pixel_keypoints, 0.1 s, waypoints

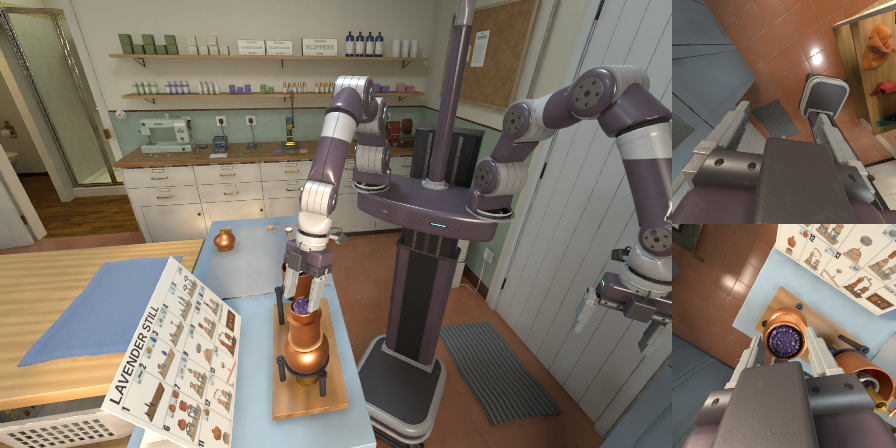R -75 162 660, -18 95 24, -80 -29 52, 59. L 538 216 593, -1 88 48, -86 -25 44, 94. Base. Camera 1585, 1 -88 -48

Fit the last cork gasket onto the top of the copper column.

R465518507470606508444584508 L801591501736646501809680501 B500500500
